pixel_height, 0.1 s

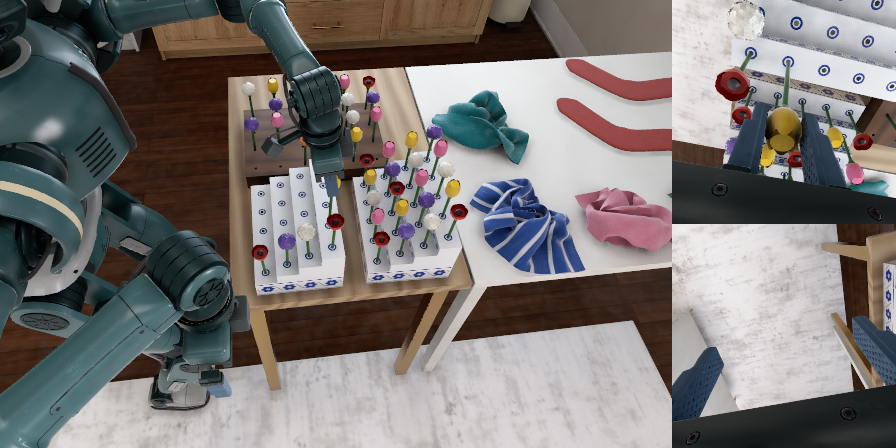R -130 627 223, 0 100 0, -12 0 99, 110. L 15 677 544, 13 99 1, -13 1 99, 27. Base. Camera 945, 3 83 56, 100 -3 0

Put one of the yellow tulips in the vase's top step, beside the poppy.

L330184262500500500490 B500500500
